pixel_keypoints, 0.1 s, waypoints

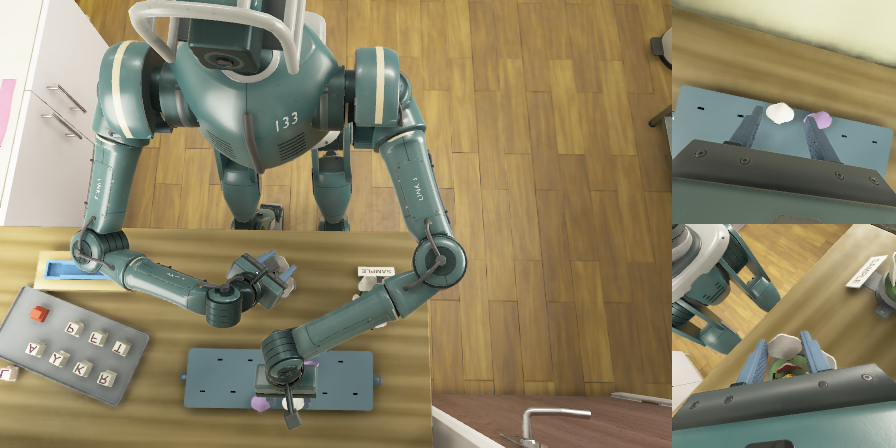R -120 85 1023, 39 -30 87, 80 59 -15, 45. L -93 354 945, -1 66 75, -100 -2 0, 58. Base. Camera 1087, 0 -26 -97

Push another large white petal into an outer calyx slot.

R414592505435545504455569504 L449724500 B500500500
